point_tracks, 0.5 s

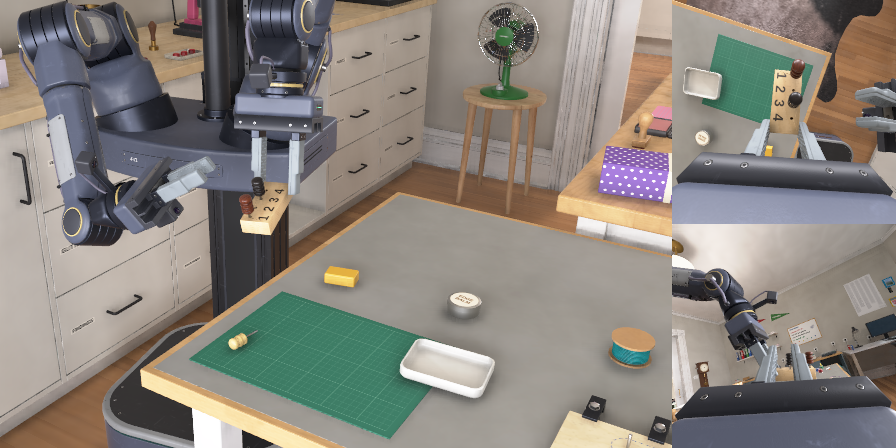R -182 -70 1048, 80 -31 -51, -25 60 -76, 20. L -81 -54 1066, -4 98 17, -95 -9 28, 39. Camera 1376, 2 -91 -41
0: (139.0, 199.7, 1.109)
1: (205.1, 163.0, 1.063)
2: (193.7, 179.1, 1.033)
10: (278.6, 94.3, 1.045)
11: (256.0, 181.6, 1.075)
12: (296.2, 185.0, 1.058)

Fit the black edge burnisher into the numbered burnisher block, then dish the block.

0: (120.1, 194.3, 1.112)
1: (188.5, 152.0, 1.075)
2: (169.0, 177.9, 1.026)
10: (303.8, 126.4, 1.030)
11: (304.0, 216.4, 1.051)
12: (318.8, 215.1, 1.052)
